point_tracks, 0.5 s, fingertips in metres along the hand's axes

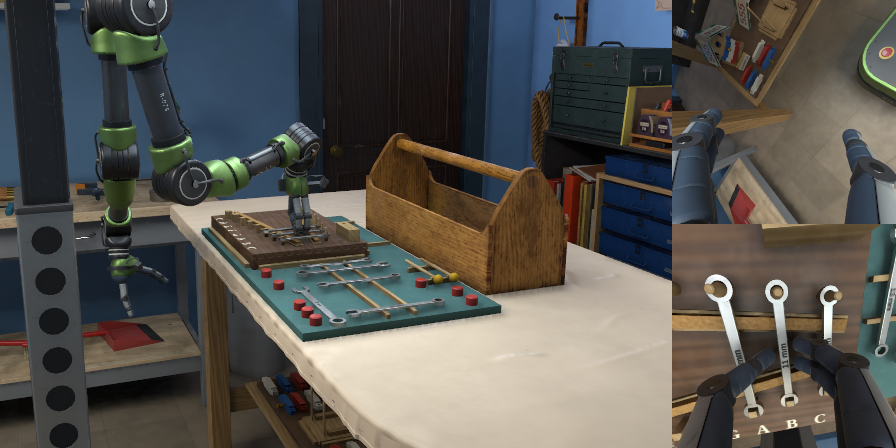R -95 14 2061, 6 99 14, 35 12 -93, 19, tips 0 -18 146, 12 18 147, -12 17 146. L -572 219 2440, 49 77 41, -52 64 -57, 126, tips 0 75 145, 12 -74 147, -12 -74 147. Base. Camera 1528, 0 -97 -23
0: (294.7, 181.6, 2.043)
1: (295.4, 227.4, 2.079)
2: (300.0, 229.3, 2.042)
3 thumb: (0.000, -0.018, 0.146)
4 index: (0.012, 0.018, 0.147)
5 middle: (-0.012, 0.017, 0.146)
10: (122.0, 265.7, 2.391)
11: (129.9, 312.1, 2.399)
12: (161.3, 278.9, 2.482)
13 thumb: (0.000, 0.075, 0.145)
14 index: (0.012, -0.074, 0.147)
15 middle: (-0.012, -0.074, 0.147)
base: (0.000, 0.000, 0.000)

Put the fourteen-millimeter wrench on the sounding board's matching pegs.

0: (309.6, 174.5, 1.968)
1: (309.8, 222.1, 2.005)
2: (315.3, 224.1, 1.966)
3 thumb: (0.000, -0.020, 0.146)
4 index: (0.012, 0.019, 0.147)
5 middle: (-0.012, 0.019, 0.146)
